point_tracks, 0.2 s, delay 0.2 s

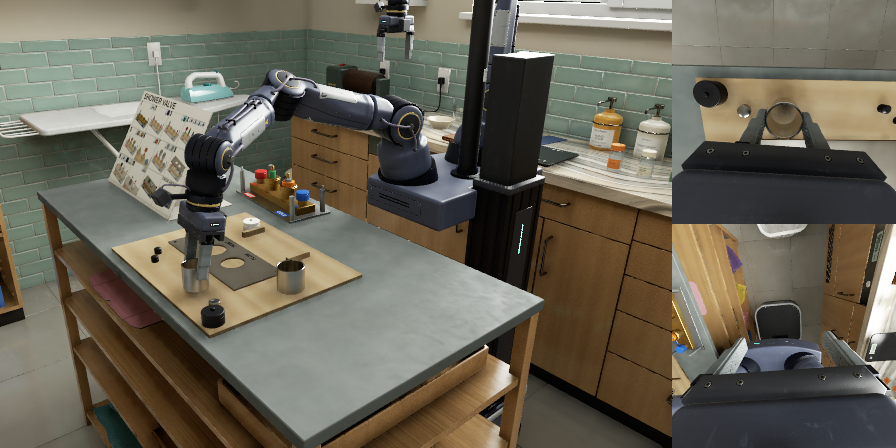R 186 -530 1796, -1 92 38, 76 -24 60, 110. L -271 85 1099, -17 95 26, -59 -31 74, 49. Base. Camera 563, 1 -92 -38
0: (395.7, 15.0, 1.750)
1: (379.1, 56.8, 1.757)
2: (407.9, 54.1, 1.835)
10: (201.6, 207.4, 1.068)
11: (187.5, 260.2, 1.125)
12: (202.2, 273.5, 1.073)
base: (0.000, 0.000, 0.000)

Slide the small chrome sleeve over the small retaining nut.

0: (395.8, 15.1, 1.751)
1: (379.2, 56.8, 1.758)
2: (407.9, 54.2, 1.836)
10: (217.2, 174.4, 1.141)
11: (204.0, 226.0, 1.195)
12: (216.3, 235.6, 1.151)
